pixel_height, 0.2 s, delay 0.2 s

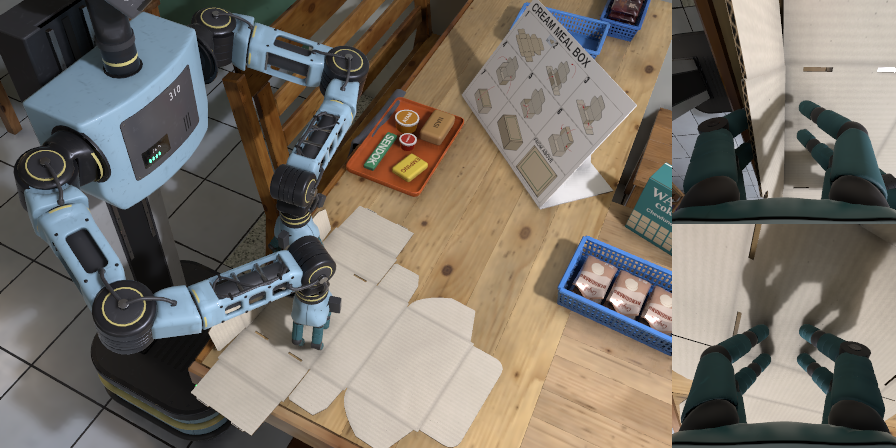R -35 1122 688, 0 100 0, 22 0 98, 30, tips 19 -23 131, 19 24 131, -19 23 131, -19 -23 131. L -68 1108 849, 1 100 -1, 82 -1 -57, 30, tips 19 23 131, 19 -23 131, -19 -23 131, -19 23 131. Base. Camera 1139, 1 76 65, 100 -1 0

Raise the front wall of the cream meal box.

R312334006500500500501t500499501i500499501m500504501r500500500 L300258036504500505490t500495500i500504500m500504500r500495500
